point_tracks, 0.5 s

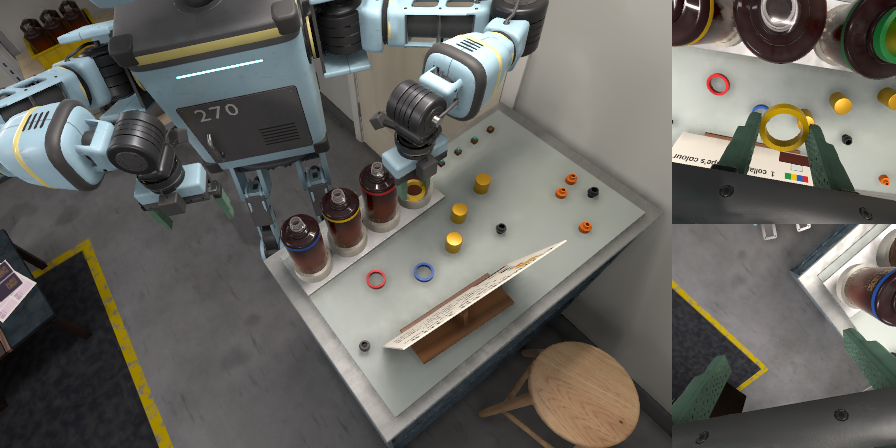R -261 -13 784, 14 50 85, 98 -18 -5, 110. L 154 -73 822, 14 51 85, 85 -51 16, 44. Base. Camera 910, -14 -51 -85
0: (166.0, 178.0, 0.681)
1: (164.0, 222.1, 0.787)
2: (230.3, 209.7, 0.780)
10: (414.1, 145.7, 0.720)
11: (425.9, 178.2, 0.827)
12: (399.7, 194.1, 0.817)
base: (0.000, 0.000, 0.000)

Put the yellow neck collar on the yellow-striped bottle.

0: (165.8, 177.8, 0.681)
1: (163.8, 222.0, 0.787)
2: (230.1, 209.5, 0.780)
10: (345.5, 142.0, 0.717)
11: (363.9, 176.3, 0.823)
12: (341.0, 189.6, 0.815)
